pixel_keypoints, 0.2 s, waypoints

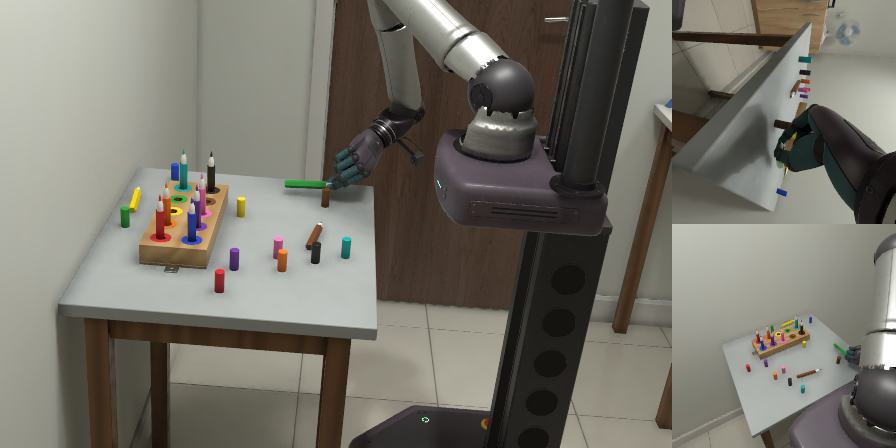R -8 -87 1917, -83 50 25, 0 44 -90, 0, tips 15 36 124, 16 58 125, 7 44 70, -10 40 61, -21 39 55. Base. Camera 790, 8 -90 -44

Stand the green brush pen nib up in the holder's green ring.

R531356478487403483487409483t501504499i501496499m500500497r500501498l500501499 B500500500
